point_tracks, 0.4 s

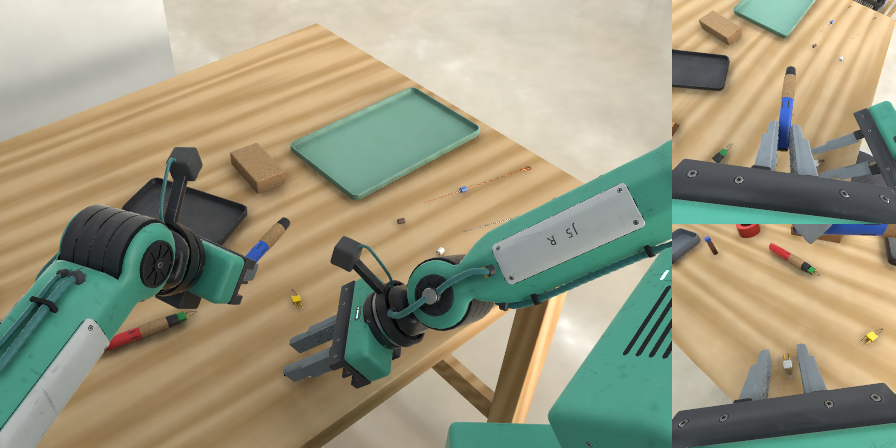R -42 152 820, -75 41 52, 13 -68 72, 30. L -108 47 792, 36 11 93, 86 35 -37, 13. Camera 706, 0 -73 -68
0: (381.2, 320.3, 0.758)
1: (295.1, 373.9, 0.802)
2: (302.2, 338.6, 0.838)
10: (176.7, 258.5, 0.681)
11: (250.0, 271.1, 0.786)
12: (225.6, 260.0, 0.798)

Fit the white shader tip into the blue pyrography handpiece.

0: (380.2, 332.4, 0.772)
1: (295.6, 384.3, 0.816)
2: (302.6, 349.2, 0.852)
10: (176.5, 258.5, 0.681)
11: (245.0, 268.8, 0.789)
12: (230.3, 262.1, 0.796)
